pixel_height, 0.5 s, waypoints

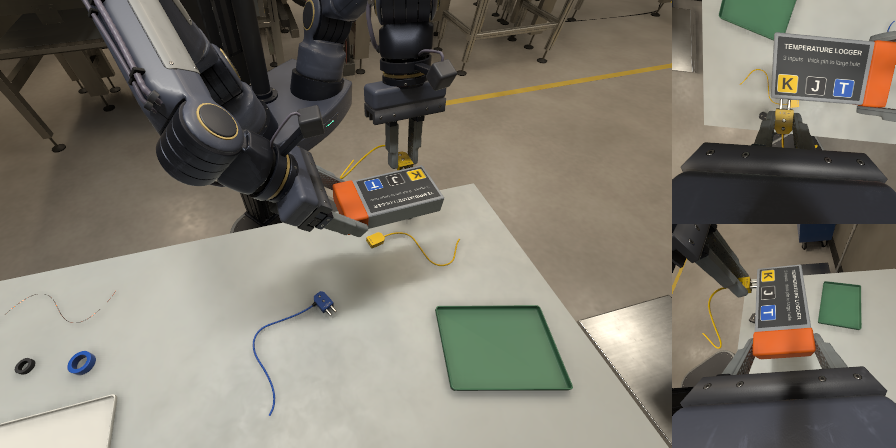R 12 362 318, 70 69 21, 28 0 -96, 79. L 104 355 417, 8 97 -25, -96 2 -27, 24. Camera 575, -1 79 62, 100 2 0

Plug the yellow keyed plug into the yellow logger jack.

R349204212502496500490 L404160220500500500477
